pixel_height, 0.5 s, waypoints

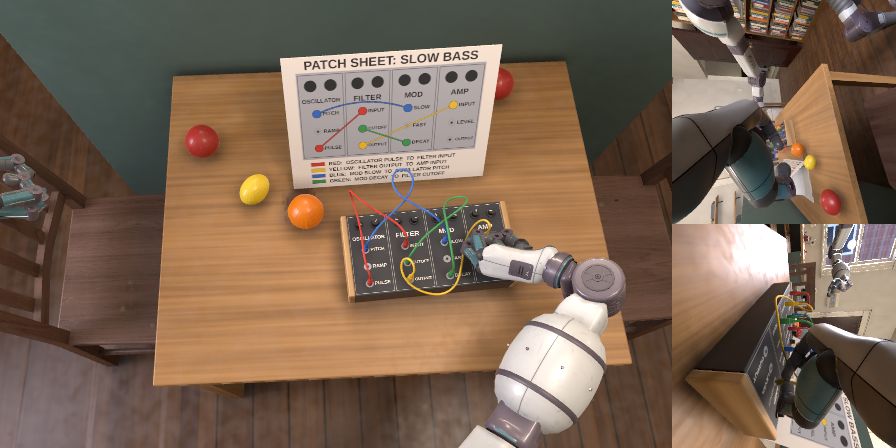R 295 1075 380, -13 62 78, -99 -10 -9, 0, tips 22 45 133, 27 69 137, 9 56 78. L -518 904 418, 60 64 48, -63 0 78, 12, tips 24 -35 133, 26 -81 135, 9 -55 93. Base. Camera 1154, 0 94 35, 100 0 0

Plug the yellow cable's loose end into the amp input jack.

R483234070499500500500t505521488i505477484m500500500 L041180250500500500500t500500500i500500500m500500500 B500500500
